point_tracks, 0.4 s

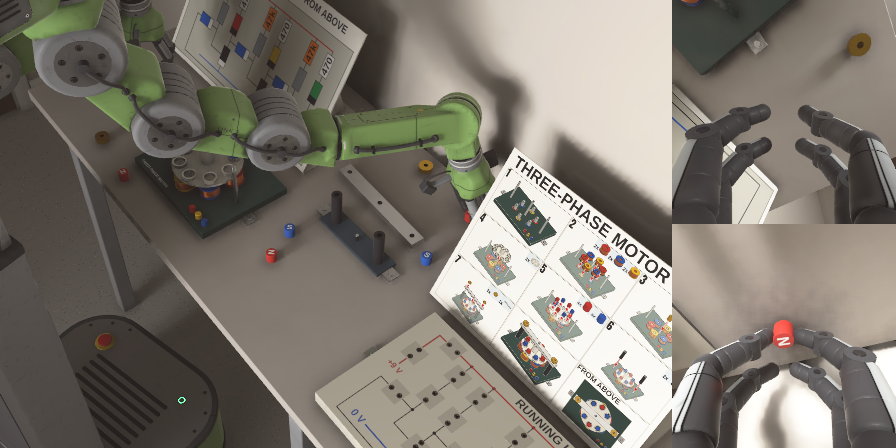R 264 -29 1616, 28 55 79, -34 -71 62, 16, tips 19 -16 146, 18 16 146, -18 13 145, -18 -13 145. L -371 -304 1739, 0 66 75, -100 3 -2, 24, tips 18 20 147, 18 -20 146, -18 -20 146, -18 20 146. Base. Camera 2005, 0 -66 -75
0: (467.7, 168.4, 1.521)
1: (482.2, 214.2, 1.604)
2: (473.7, 200.6, 1.627)
3: (0.019, -0.016, 0.146)
4: (0.018, 0.016, 0.146)
5: (-0.018, 0.013, 0.145)
6: (-0.018, -0.013, 0.145)
10: (137.9, 20.2, 1.649)
11: (137.0, 70.6, 1.739)
12: (159.5, 70.1, 1.740)
13: (0.018, 0.020, 0.147)
14: (0.018, -0.020, 0.146)
15: (-0.018, -0.020, 0.146)
16: (-0.018, 0.020, 0.146)
base: (0.000, 0.000, 0.000)

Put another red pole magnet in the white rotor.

0: (467.9, 164.8, 1.516)
1: (480.5, 207.9, 1.604)
2: (475.7, 200.3, 1.616)
3: (0.019, -0.001, 0.141)
4: (0.018, -0.005, 0.138)
5: (-0.018, -0.003, 0.138)
6: (-0.018, 0.003, 0.138)
10: (137.7, 20.2, 1.649)
11: (137.0, 70.6, 1.739)
12: (159.3, 70.0, 1.740)
13: (0.018, 0.021, 0.146)
16: (-0.018, 0.019, 0.146)
